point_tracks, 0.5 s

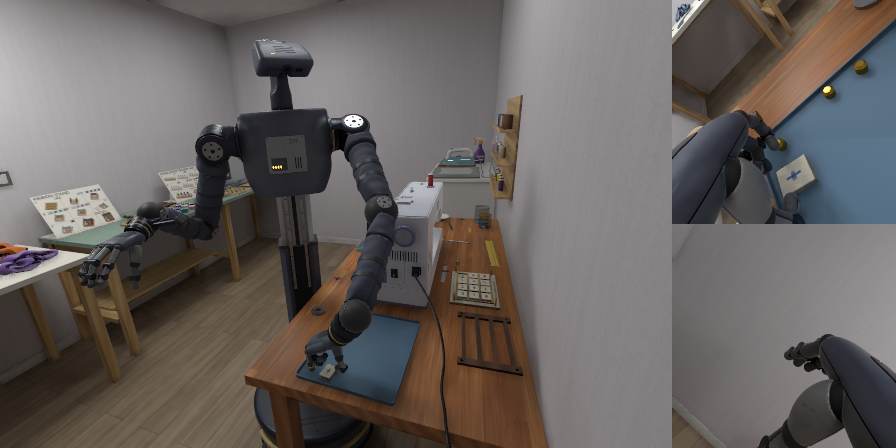R -505 137 751, 1 97 -24, -10 -24 -96, 96, tips 15 -12 123, 21 106 124, 4 106 125, -13 107 122, -28 104 102. L -24 378 855, 7 95 30, 85 10 -51, 32, tips 16 -14 108, 16 -79 108, 7 -44 74, -10 -40 66, -21 -39 60. Base. Camera 644, -7 -95 -30
0: (124.5, 231.7, 0.780)
1: (134.5, 283.8, 0.807)
2: (96.5, 280.5, 0.695)
3: (0.015, -0.012, 0.123)
4: (0.021, 0.106, 0.124)
5: (0.004, 0.106, 0.125)
6: (-0.013, 0.107, 0.122)
7: (-0.028, 0.104, 0.102)
10: (322.3, 327.2, 0.819)
11: (334.5, 369.4, 0.842)
12: (317.9, 362.9, 0.869)
13: (0.016, -0.014, 0.108)
14: (0.016, -0.079, 0.108)
15: (0.007, -0.044, 0.074)
16: (-0.010, -0.040, 0.066)
17: (-0.021, -0.039, 0.060)
base: (0.000, 0.000, 0.000)

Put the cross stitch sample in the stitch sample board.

10: (324.0, 334.4, 0.824)
11: (334.6, 375.6, 0.849)
12: (320.8, 370.0, 0.872)
13: (0.016, -0.020, 0.106)
14: (0.017, -0.074, 0.108)
16: (-0.010, -0.041, 0.066)
17: (-0.021, -0.039, 0.059)
